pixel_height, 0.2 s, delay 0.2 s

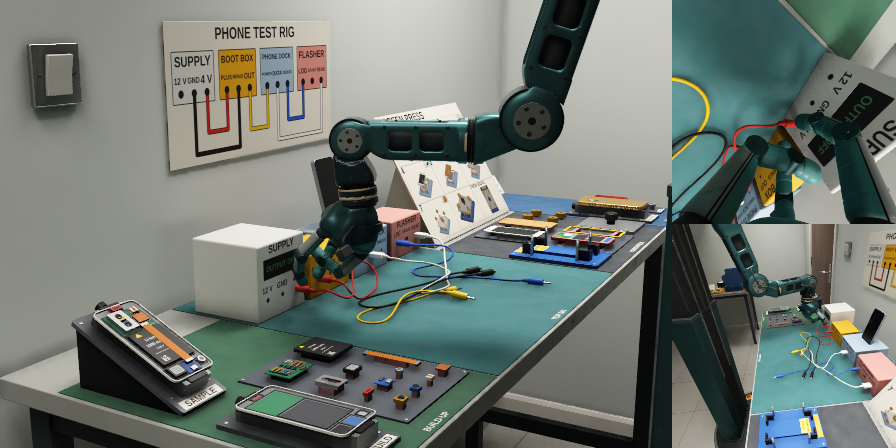R -34 400 1384, -46 83 31, -69 -55 46, 35, tips 0 29 107, 21 12 153, -21 12 152. Base. Camera 454, 0 22 98, 100 1 0

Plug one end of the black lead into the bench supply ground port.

R351257083507539509500t500500499i499500500m499501500 B500500500
